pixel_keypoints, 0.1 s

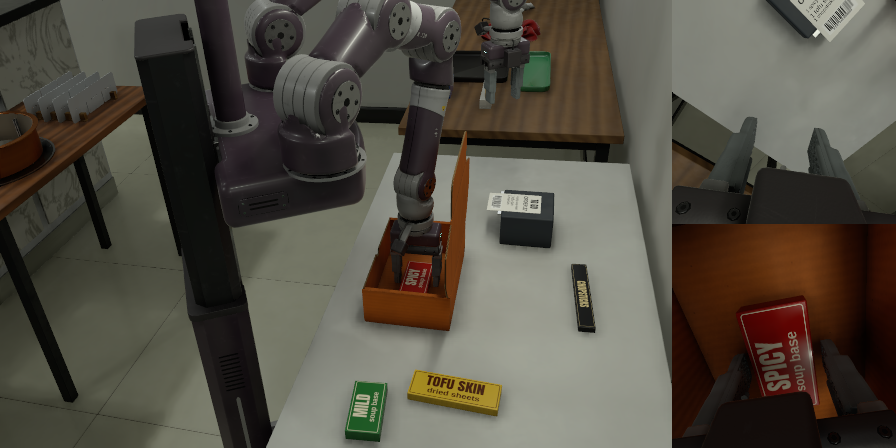R 167 108 1378, 9 84 54, 96 7 -27, 69. L 379 -294 1516, 9 84 54, -97 20 -16, 51. Base. Camera 1666, -8 -84 -53

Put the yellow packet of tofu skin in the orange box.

R577481490 L667228500650310500679302500 B500500500
